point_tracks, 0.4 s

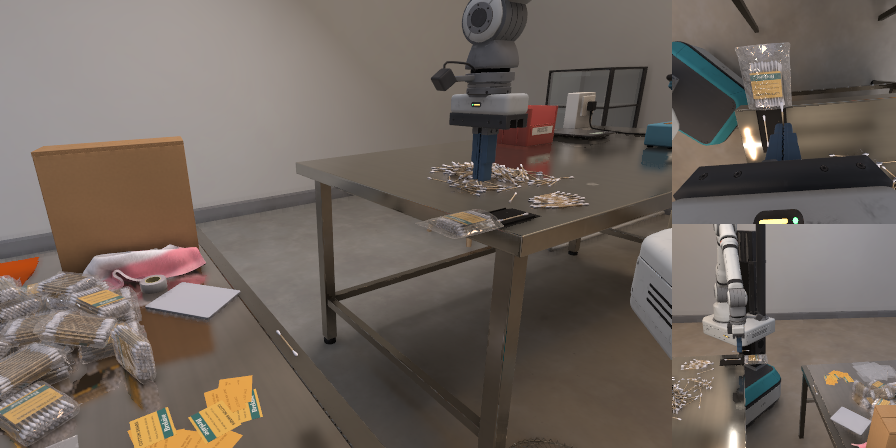R 235 -82 671, 3 95 32, -50 -26 83, 1. Camera 838, -4 -95 -31
0: (487.2, 93.6, 0.633)
1: (486.2, 172.7, 0.663)
2: (476.0, 170.7, 0.680)

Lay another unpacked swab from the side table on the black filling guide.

0: (507.2, 119.6, 0.655)
1: (505.9, 195.1, 0.684)
2: (495.8, 192.6, 0.701)
